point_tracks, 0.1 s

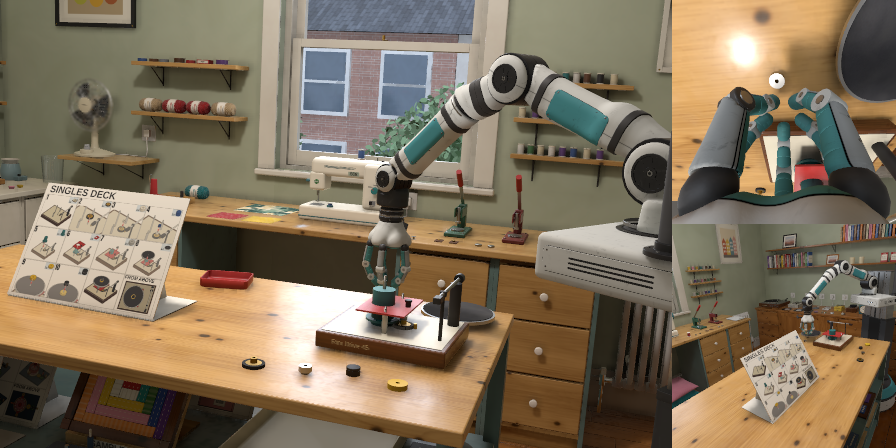R 124 138 1842, -6 98 18, 21 18 -96, 28, tips 0 -22 146, 21 -7 147, 13 18 146, -13 17 147, -22 -7 146. Base. Camera 538, 5 -98 -17
0: (389.2, 231.4, 1.821)
1: (383.2, 277.2, 1.865)
2: (388.6, 282.3, 1.819)
3: (0.000, -0.022, 0.146)
4: (0.021, -0.007, 0.147)
5: (0.013, 0.018, 0.146)
6: (-0.013, 0.017, 0.147)
7: (-0.022, -0.007, 0.146)
base: (0.000, 0.000, 0.000)

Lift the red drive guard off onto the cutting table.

0: (393.8, 220.2, 1.773)
1: (387.5, 267.9, 1.813)
2: (393.3, 272.0, 1.775)
3: (0.000, -0.018, 0.145)
4: (0.015, -0.005, 0.144)
5: (0.010, 0.013, 0.143)
6: (-0.008, 0.011, 0.143)
7: (-0.015, -0.005, 0.144)
